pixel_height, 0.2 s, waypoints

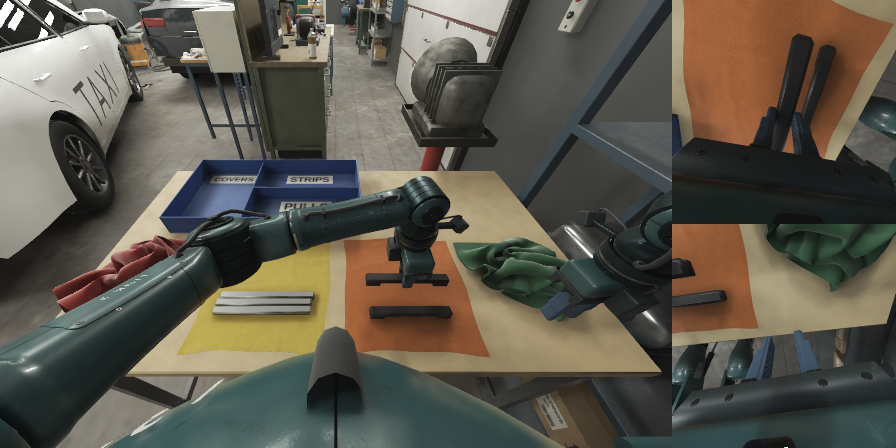R 374 387 184, 0 100 0, 99 0 11, 29. L 149 447 289, 8 100 0, 0 0 -100, 23. Base. Head 0 45. Camera 527, 0 71 71, 100 0 0

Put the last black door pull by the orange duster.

R571313140499510500500 L409281060500500499477 B500500500
